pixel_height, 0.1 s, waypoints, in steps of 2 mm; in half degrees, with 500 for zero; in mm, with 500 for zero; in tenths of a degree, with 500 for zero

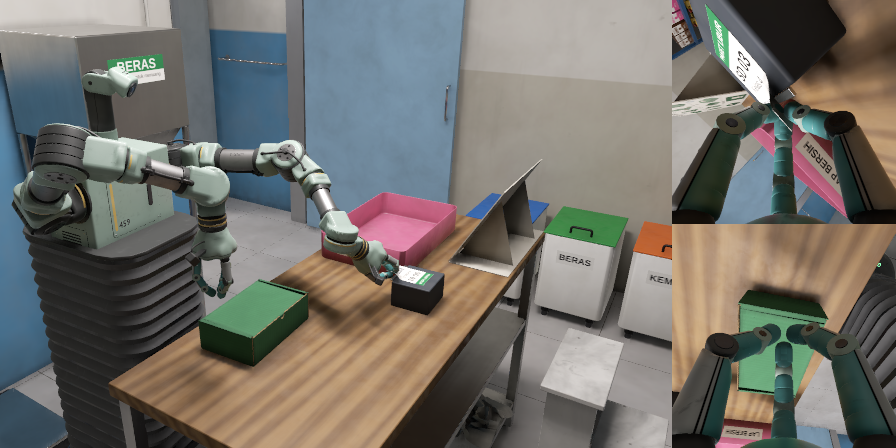R -257 622 1134, 0 100 0, -68 0 74, 8, tips 0 -12 147, 10 6 146, -10 6 147. L 154 729 1441, 59 64 49, -49 77 -41, 1, tips 0 8 147, 6 -6 147, -6 -4 146. Base. Camera 1664, 0 38 93, 100 -1 0

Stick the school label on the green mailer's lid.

R217289521500499500501t500500500i501500500m500500500 L389271467500501500499t500491496i490509493m508506495 B500500500
